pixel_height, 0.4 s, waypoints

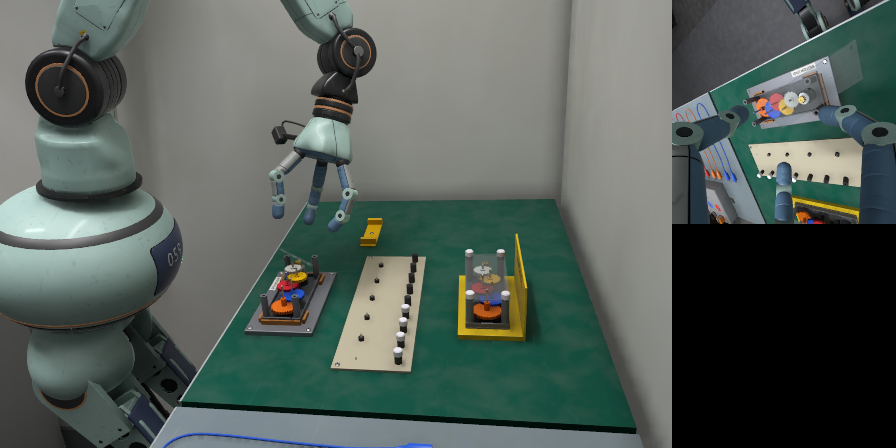R -73 350 889, -31 88 -35, 82 44 37, 79, tips 0 -48 147, 41 24 147, -42 24 147. Base. Camera 475, -3 38 92, 100 8 0

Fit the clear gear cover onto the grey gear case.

R310217121504447538499t500500500i500500500m500500500 B500500500
